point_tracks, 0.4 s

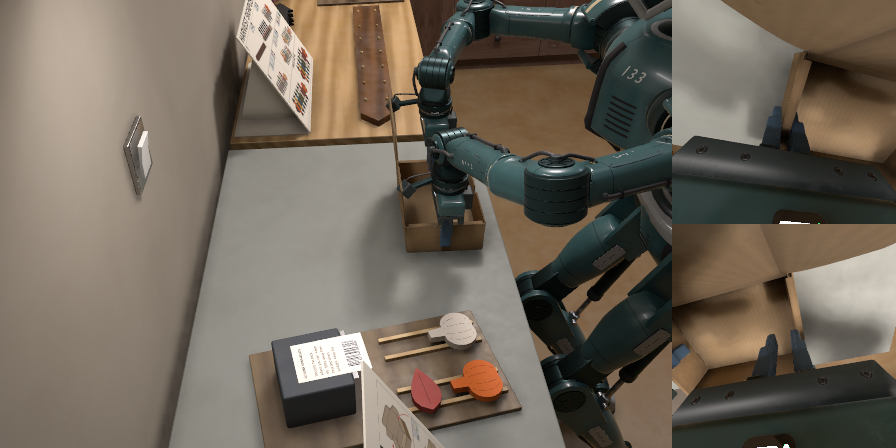R 207 -134 1521, 5 78 62, 0 -62 78, 20. L 213 26 1389, 3 79 62, -1 -62 79, 9. Base. Camera 927, -5 -78 -62
0: (433.3, 111.4, 1.446)
1: (432.6, 165.7, 1.505)
2: (430.6, 155.5, 1.536)
10: (447.6, 186.1, 1.315)
11: (442.6, 231.5, 1.401)
12: (444.6, 241.0, 1.378)
base: (0.000, 0.000, 0.000)

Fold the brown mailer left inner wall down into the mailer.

0: (432.8, 113.3, 1.451)
1: (432.4, 167.5, 1.509)
2: (430.4, 157.3, 1.540)
10: (447.4, 192.5, 1.323)
11: (441.9, 235.1, 1.414)
12: (444.6, 248.3, 1.382)
